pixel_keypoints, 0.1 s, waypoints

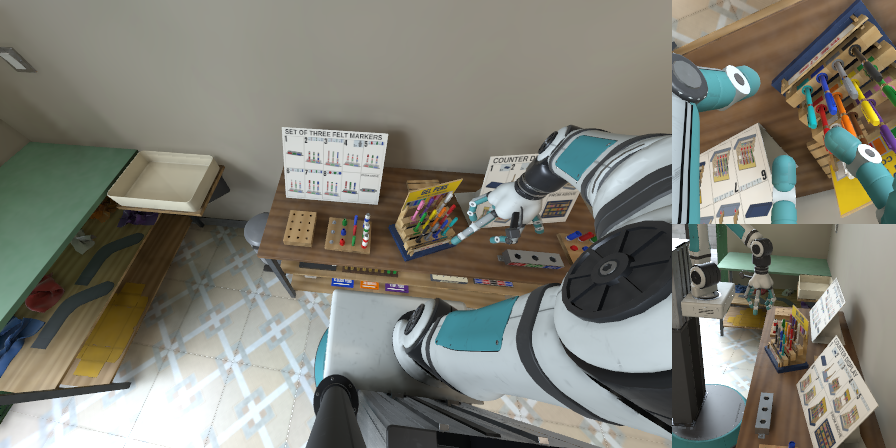R 403 5 607, 0 51 86, -13 -85 51, 59, tips 0 -38 147, 112 -36 129, 22 30 147, -22 30 147, -112 -37 129. Base. Camera 844, 0 -52 -86

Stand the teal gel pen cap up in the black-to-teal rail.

R682461491659525487643483495t500500500i500500500m500501500r499501500l500500500 B500500500
